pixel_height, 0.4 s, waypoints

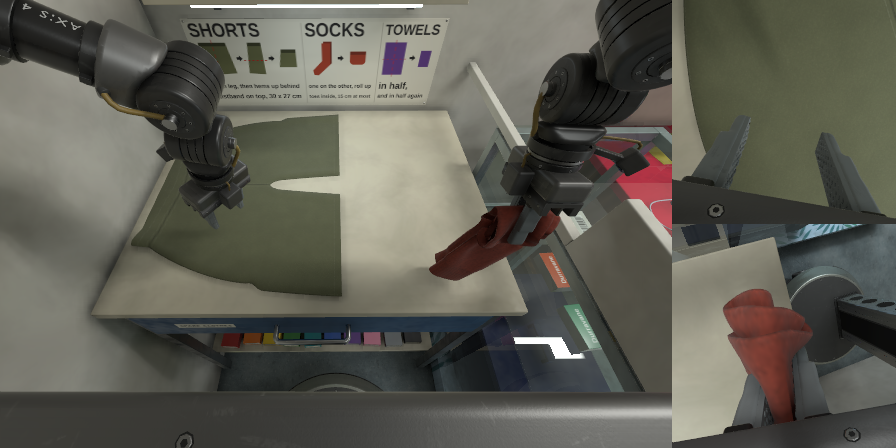R 281 370 249, 0 97 -26, -2 -26 -97, 14. L -226 457 356, -17 98 12, 59 0 81, 56. Base. Head 0 54. Camera 703, 0 81 58, 100 0 0

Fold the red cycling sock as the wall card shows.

R509244304502499501496 L225211245 B500500500 E500500
